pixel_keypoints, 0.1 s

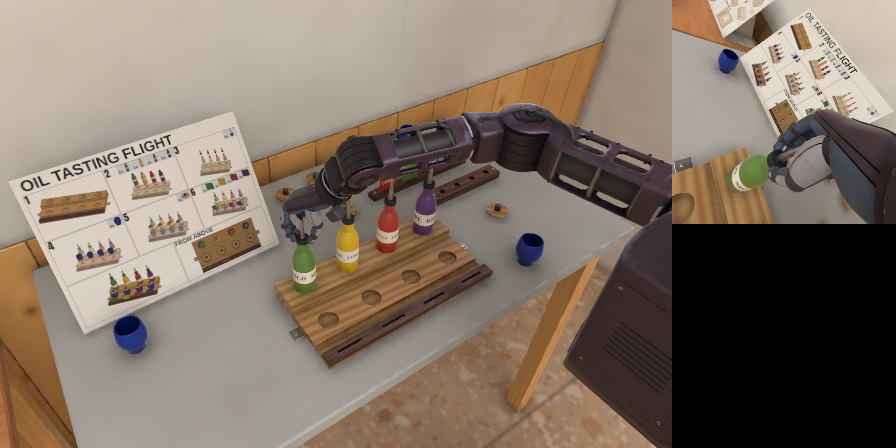R -59 22 883, -1 75 66, -92 -26 28, 16, tips 12 25 104, 20 54 105, 5 54 104, -9 36 47, -19 36 43. Base. Camera 766, 0 -75 -66

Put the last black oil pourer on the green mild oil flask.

R464437501471520503461515499t501504499i499498499m500499499r500499500l500500500 B500500500
